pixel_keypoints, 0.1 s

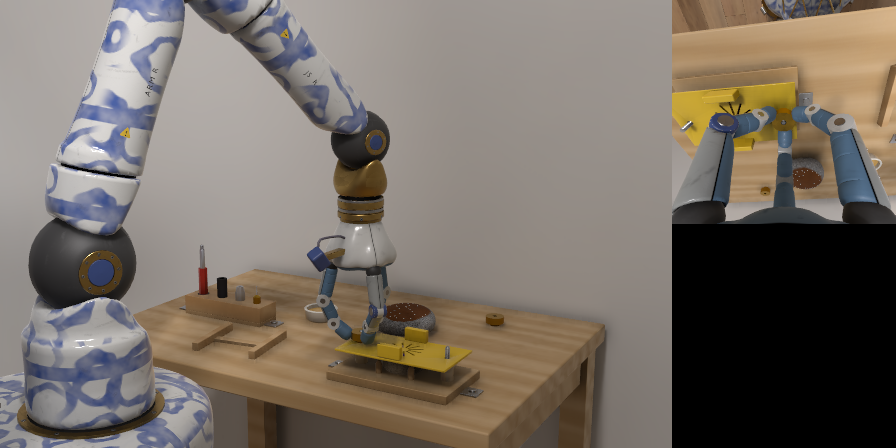R 33 139 1250, 1 98 22, -39 -20 90, 21, tips 0 -18 146, 16 10 146, -15 10 146. Base. Camera 454, -1 -98 -21

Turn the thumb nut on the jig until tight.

R524523499522660504525650495t500520489i475487484m523484484 B500500500
